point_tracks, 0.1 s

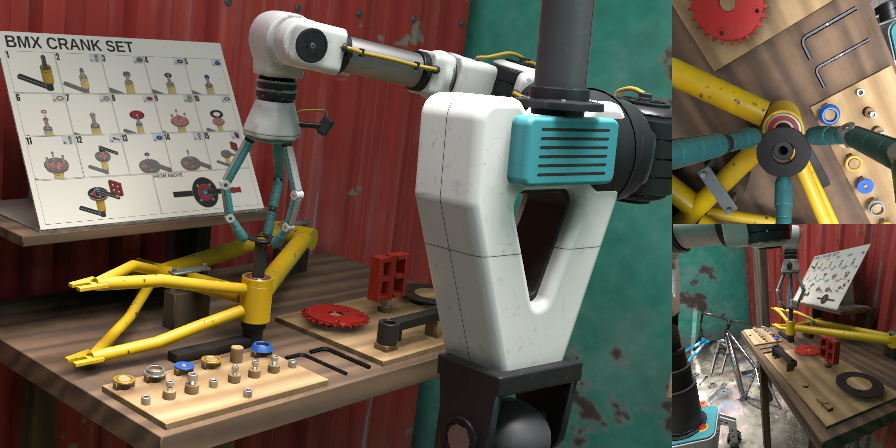R -110 17 1521, -11 97 22, -22 19 -96, 43, tips 0 -28 199, 25 13 200, -24 13 200. Base. Camera 531, 11 -97 -22
0: (268.8, 155.1, 1.496)
1: (267.0, 230.1, 1.552)
2: (255.0, 238.4, 1.491)
3: (0.000, -0.028, 0.199)
4: (0.025, 0.013, 0.200)
5: (-0.024, 0.013, 0.200)
base: (0.000, 0.000, 0.000)

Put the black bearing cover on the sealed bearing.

0: (268.8, 155.9, 1.496)
1: (265.6, 231.8, 1.545)
2: (256.4, 238.2, 1.499)
3: (0.000, -0.026, 0.199)
4: (0.021, 0.012, 0.200)
5: (-0.020, 0.012, 0.199)
